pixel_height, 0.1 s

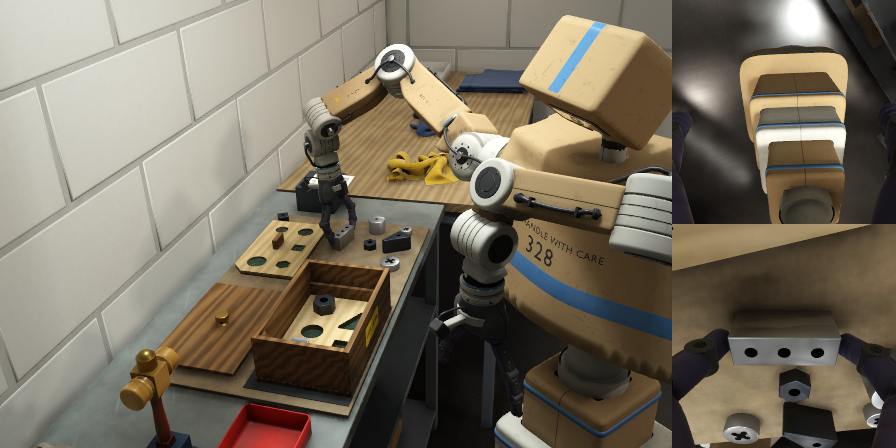R -32 770 1471, 14 99 -10, 54 0 84, 71, tips 0 -44 146, 0 44 147. L 169 668 785, 0 100 0, -56 0 83, 126, tips 0 75 146, 0 -74 147. Camera 815, -3 45 89, 100 6 0

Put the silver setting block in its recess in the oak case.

R341231044500500500480t500530494i500457487 L477378147
